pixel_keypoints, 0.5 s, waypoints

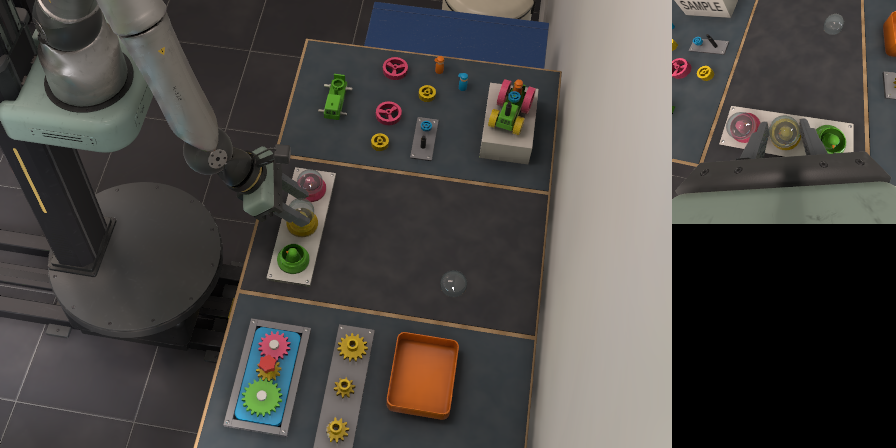R -61 -29 1741, 63 39 67, 5 84 -53, 44. Base. Camera 1514, -2 -54 -84

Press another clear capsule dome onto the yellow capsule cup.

R417436508464461506464499509
